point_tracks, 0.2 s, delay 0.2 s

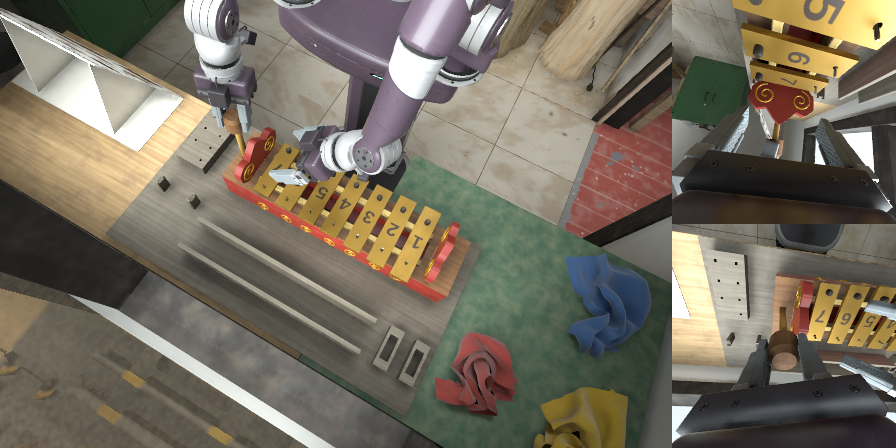R -202 -204 782, -8 48 87, 98 21 -3, 39. L -94 -139 799, -72 -8 69, -42 84 -34, 94. Base. Camera 1675, 5 -35 -93
0: (223.1, 70.5, 0.677)
1: (219.0, 116.9, 0.783)
2: (247.8, 123.0, 0.782)
10: (330.8, 151.9, 0.716)
11: (275.3, 177.0, 0.779)
12: (301.3, 133.0, 0.818)
base: (0.000, 0.000, 0.000)

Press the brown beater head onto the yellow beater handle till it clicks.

0: (222.7, 68.7, 0.673)
1: (221.0, 116.1, 0.779)
2: (245.2, 121.2, 0.778)
10: (330.8, 151.8, 0.715)
11: (275.3, 176.9, 0.779)
12: (301.4, 132.9, 0.818)
